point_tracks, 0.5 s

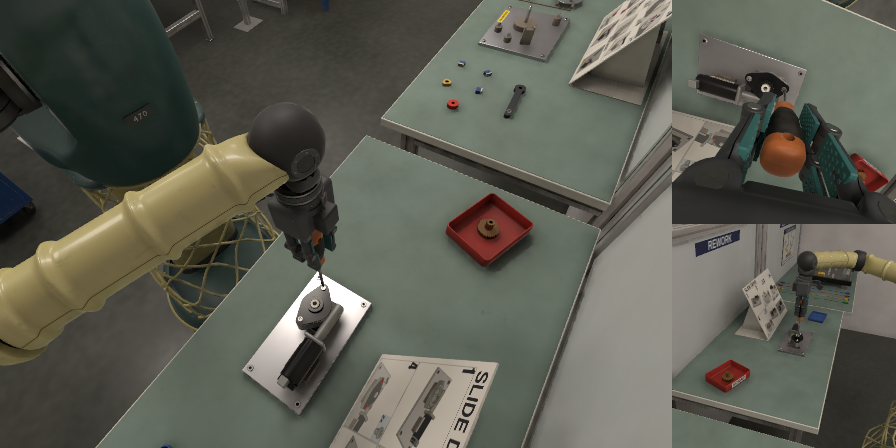R -37 38 614, 8 56 82, 55 -72 44, 30. Camera 746, -8 -56 -83
0: (301.4, 201.4, 0.515)
1: (303.7, 257.7, 0.603)
2: (321.3, 234.8, 0.625)

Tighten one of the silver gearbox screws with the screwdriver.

0: (302.1, 205.7, 0.521)
1: (304.9, 258.0, 0.612)
2: (321.1, 240.7, 0.628)
